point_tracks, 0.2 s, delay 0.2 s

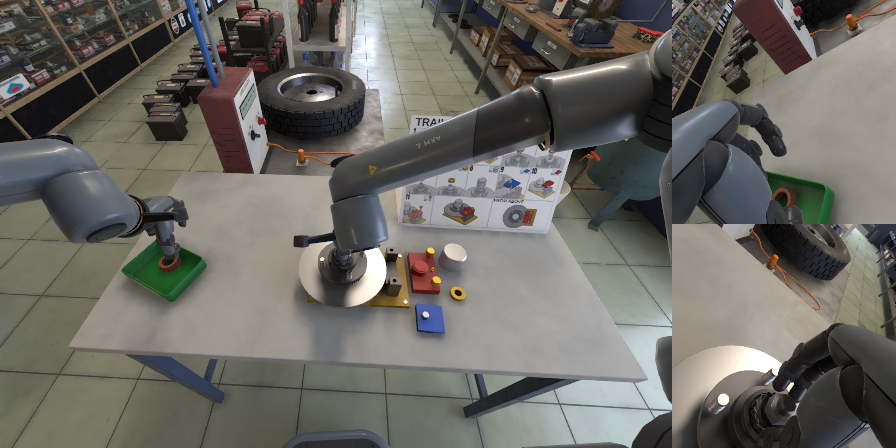R 15 54 611, -1 67 74, -1 -74 67, 34, tips 17 22 123, 26 72 125, 6 72 124, -13 40 66. L -320 29 563, 0 65 76, 29 73 -62, 29, tips 18 -16 108, 27 -78 109, 6 -44 75, -13 -40 66. Head -2 49. Camera 1480, 0 -66 -75
0: (343.5, 208.8, 0.522)
1: (342.3, 257.7, 0.593)
2: (341.7, 238.0, 0.629)
3: (0.017, 0.022, 0.123)
4: (0.026, 0.072, 0.125)
5: (0.006, 0.072, 0.124)
6: (-0.013, 0.040, 0.066)
10: (146.8, 193.7, 0.472)
11: (176.2, 246.5, 0.548)
12: (177.7, 228.2, 0.579)
13: (0.018, -0.016, 0.108)
14: (0.027, -0.078, 0.109)
15: (0.006, -0.044, 0.075)
16: (-0.013, -0.040, 0.066)
head: (-0.037, 0.851)

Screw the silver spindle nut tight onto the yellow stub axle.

0: (344.7, 209.0, 0.522)
1: (349.4, 254.7, 0.598)
2: (336.0, 241.1, 0.623)
3: (0.017, 0.026, 0.123)
4: (0.026, 0.068, 0.125)
5: (0.006, 0.070, 0.124)
10: (146.9, 193.7, 0.472)
11: (176.3, 246.4, 0.548)
12: (177.7, 228.1, 0.579)
13: (0.018, -0.015, 0.108)
